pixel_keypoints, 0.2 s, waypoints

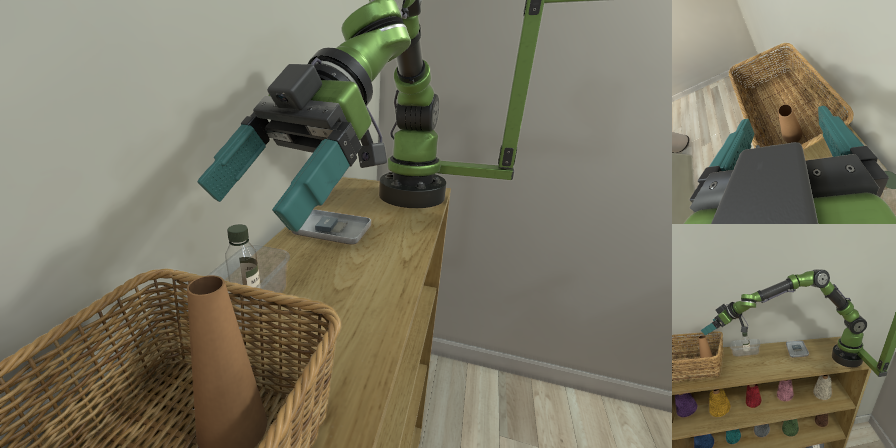R -73 -25 327, -53 79 -32, -76 -27 59, 94. Camera 357, -1 -91 -42

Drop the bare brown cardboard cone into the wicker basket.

done
